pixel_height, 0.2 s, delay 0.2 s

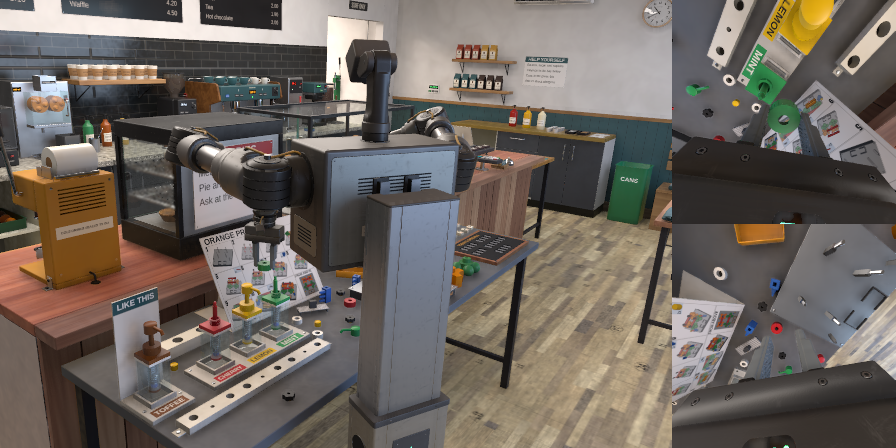R 123 584 1917, -1 100 0, 100 1 6, 32. L -195 615 1594, 0 100 0, -97 0 26, 41. Base. Camera 856, 1 29 96, 100 -3 0

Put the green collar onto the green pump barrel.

R364225272 L274263238500489500496 B500500500
